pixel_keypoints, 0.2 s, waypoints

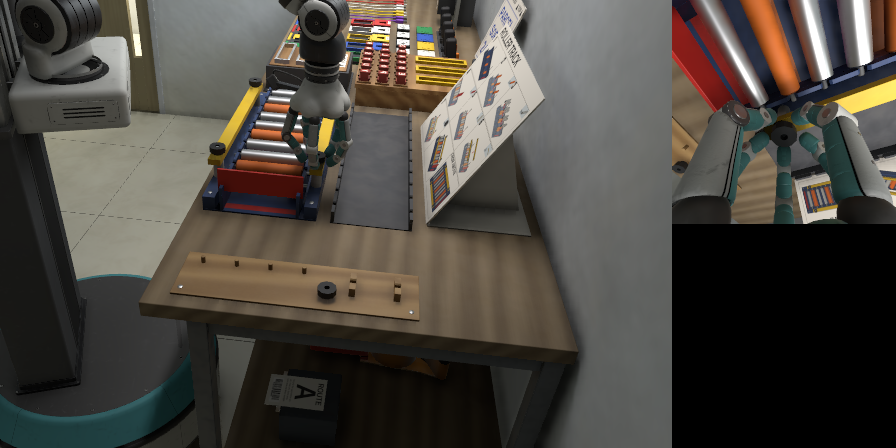R -34 -127 1123, -6 83 56, 99 -3 15, 38, tips 0 -27 147, 26 -8 146, 16 22 146, -16 22 147, -25 -8 147. Base. Camera 1425, 6 -82 -56

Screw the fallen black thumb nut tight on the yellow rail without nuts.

R484304500467401490495390510t500500500i500500500m500500500r500500500l500500500 B500500500
